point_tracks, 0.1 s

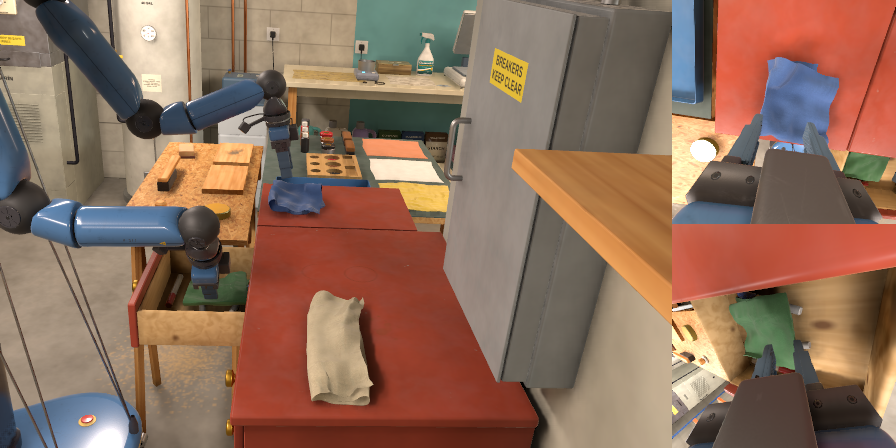R -265 134 1294, -7 58 81, 5 82 -58, 28. L -130 -145 1608, 14 90 41, 5 40 -91, 59. Base. Camera 1530, 6 -91 -40
0: (204.4, 255.7, 1.196)
1: (211.2, 276.1, 1.308)
2: (209.7, 295.7, 1.280)
10: (277.6, 124.2, 1.559)
11: (285.4, 173.0, 1.572)
12: (286.1, 163.4, 1.644)
base: (0.000, 0.000, 0.000)

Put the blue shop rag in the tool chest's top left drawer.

0: (202.4, 243.3, 1.191)
1: (208.9, 269.1, 1.298)
2: (208.6, 289.7, 1.264)
10: (277.8, 124.2, 1.560)
11: (285.5, 173.0, 1.573)
12: (286.2, 163.4, 1.645)
